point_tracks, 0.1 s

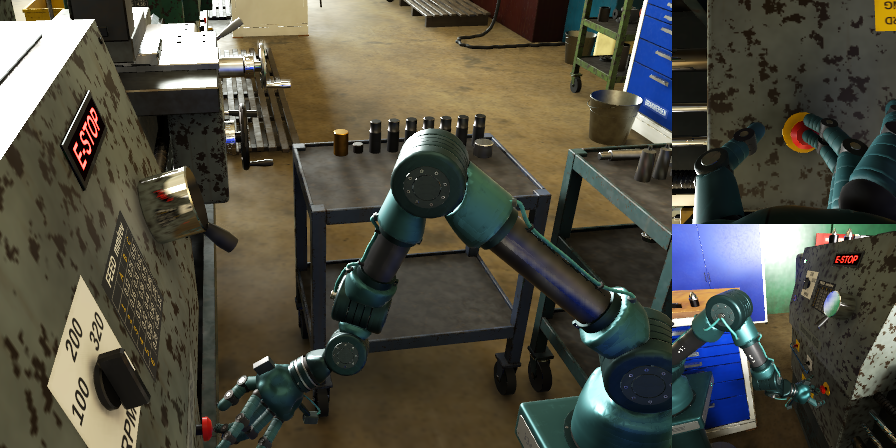R -193 340 1164, -86 50 12, 16 49 -86, 44, tips 0 -32 144, 35 102 129, 12 30 147, -12 30 146, -35 102 129. Camera 1685, 1 -87 -49
0: (283.6, 384.0, 1.150)
1: (225.4, 402.7, 1.192)
2: (226.2, 429.4, 1.137)
3: (0.000, -0.032, 0.144)
4: (0.035, 0.102, 0.129)
5: (0.012, 0.030, 0.147)
6: (-0.012, 0.030, 0.146)
7: (-0.035, 0.102, 0.129)

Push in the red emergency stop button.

0: (287.2, 383.2, 1.151)
1: (228.8, 400.5, 1.195)
2: (229.8, 430.2, 1.134)
3: (0.000, -0.037, 0.144)
5: (0.012, 0.035, 0.147)
6: (-0.012, 0.036, 0.146)
